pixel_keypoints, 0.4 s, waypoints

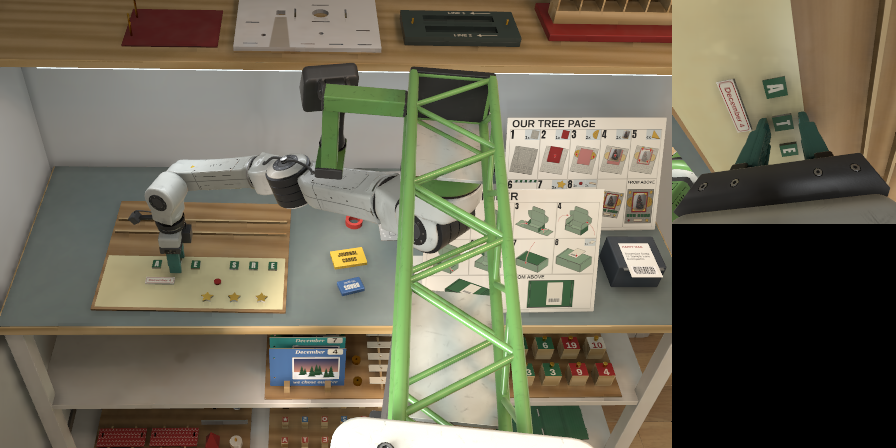R -395 92 1911, -3 72 69, -1 -69 72, 40. Base. Camera 2225, 3 -72 -69

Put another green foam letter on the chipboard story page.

R335502500340562504343546497 B500500500
